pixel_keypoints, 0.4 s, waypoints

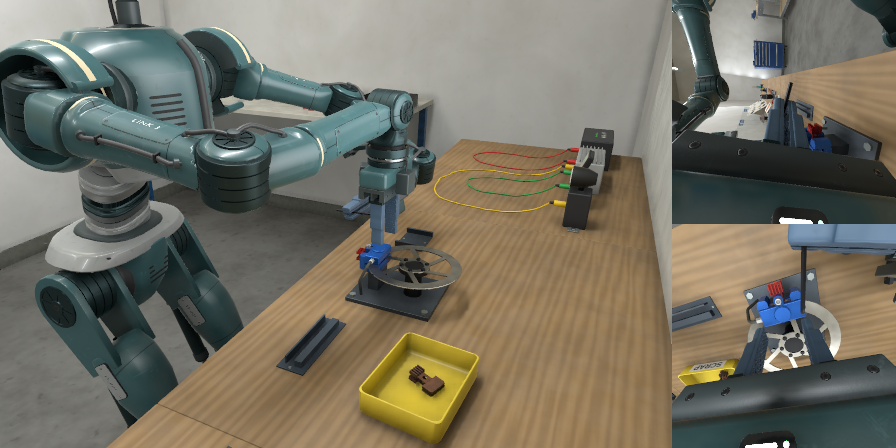R 84 13 886, 0 92 39, 50 -34 80, 44. L 28 -24 952, -70 46 -55, 24 87 42, 3. Base. Camera 476, 0 -92 -39

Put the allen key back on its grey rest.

R539367455 L568422500527481527523470530 B500500500
